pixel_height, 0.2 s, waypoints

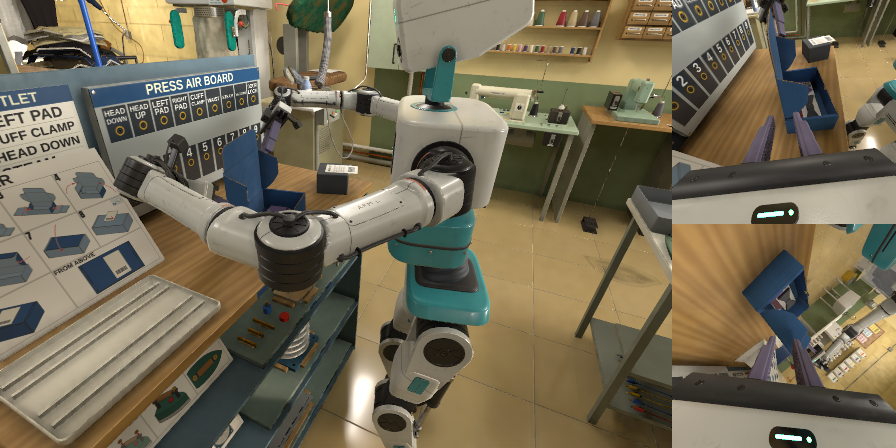R -207 347 1062, -10 47 -88, 57 -70 -44, 31. L -273 370 742, 14 56 82, 99 0 -17, 34. Base. Camera 525, 1 49 87, 100 -3 0

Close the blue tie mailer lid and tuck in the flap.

R265147188483524460500 L210204155507498499515 B500500500
